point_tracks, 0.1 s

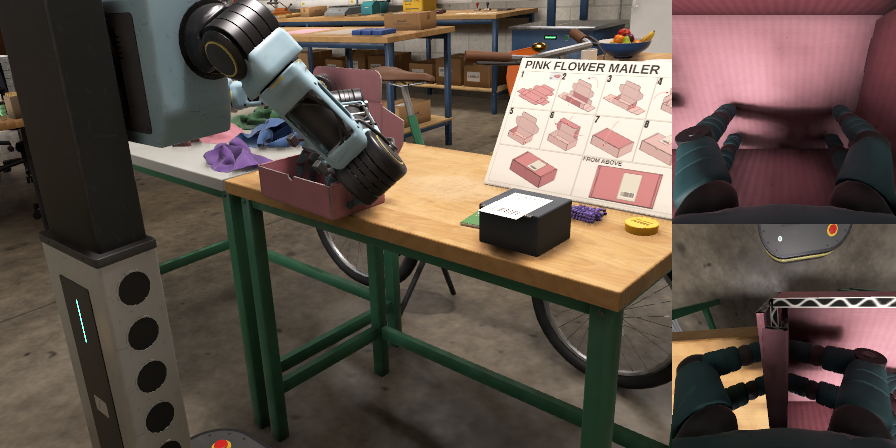R 37 -29 1384, 8 94 34, -63 -22 74, 4, tips 19 -13 106, 19 8 103, -19 8 103, -19 -12 105. L -36 -92 1533, -1 96 29, -62 -23 75, 100, tips 19 58 131, 19 -58 131, -19 -58 131, -19 57 131. Base. Camera 1282, -7 -93 -35
0: (348.5, 154.1, 1.343)
1: (356.4, 210.4, 1.375)
2: (348.9, 208.1, 1.393)
3: (0.019, -0.013, 0.106)
4: (0.019, 0.008, 0.103)
5: (-0.019, 0.008, 0.103)
6: (-0.019, -0.012, 0.105)
10: (319.7, 132.7, 1.499)
11: (304.5, 179.0, 1.578)
12: (335.5, 188.7, 1.489)
13: (0.019, 0.058, 0.131)
14: (0.019, -0.058, 0.131)
15: (-0.019, -0.058, 0.131)
16: (-0.019, 0.057, 0.131)
base: (0.000, 0.000, 0.000)

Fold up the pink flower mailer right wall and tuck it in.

0: (349.1, 154.5, 1.343)
1: (356.2, 210.6, 1.378)
2: (350.0, 208.6, 1.392)
3: (0.019, -0.007, 0.103)
4: (0.019, 0.000, 0.101)
5: (-0.019, 0.000, 0.100)
6: (-0.019, -0.002, 0.100)
10: (319.9, 136.1, 1.504)
11: (304.3, 182.4, 1.582)
12: (335.5, 191.9, 1.492)
13: (0.018, 0.058, 0.131)
15: (-0.019, -0.050, 0.132)
16: (-0.019, 0.047, 0.133)
base: (0.000, 0.000, 0.001)
